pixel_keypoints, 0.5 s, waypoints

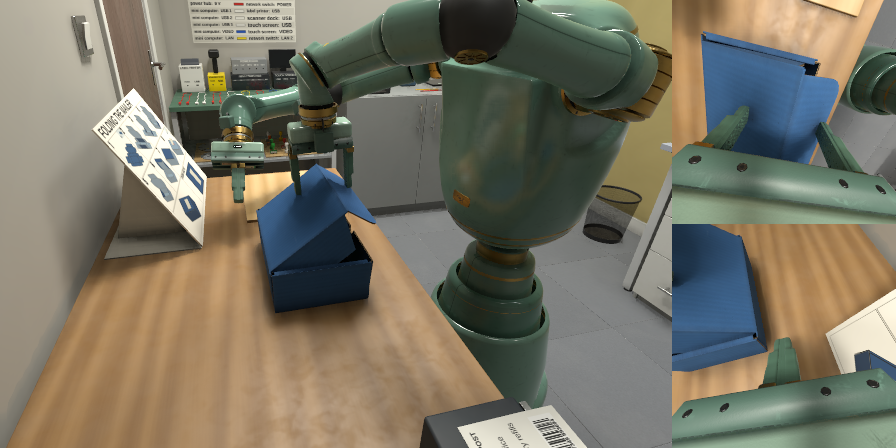R -209 -59 882, 8 95 -30, -98 2 -20, 0. L -25 -77 799, 5 88 48, 97 -16 19, 89. Base. Camera 1258, 1 -88 -47

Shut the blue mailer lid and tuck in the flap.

R415408467420487466411487466 L491355510507446506461445501 B500500500
